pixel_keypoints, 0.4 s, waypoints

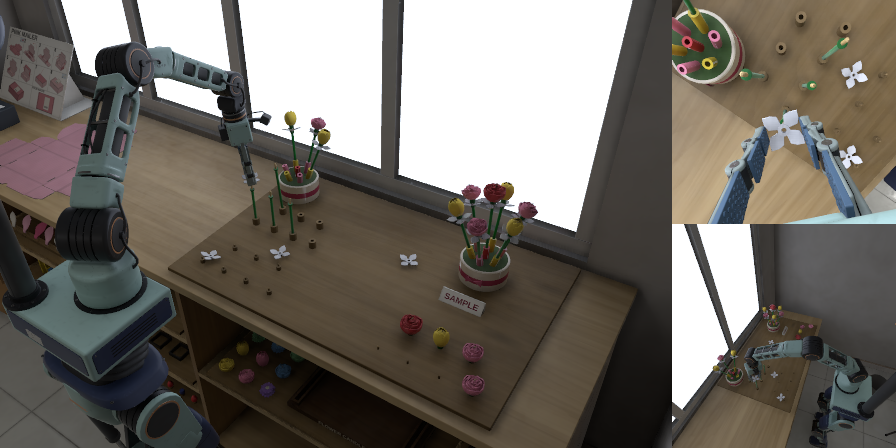R -248 -144 1818, 12 78 61, 27 57 -78, 44. Base. Camera 1152, -3 -80 -60

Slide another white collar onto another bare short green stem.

R404374504412421502415435505 B500500500
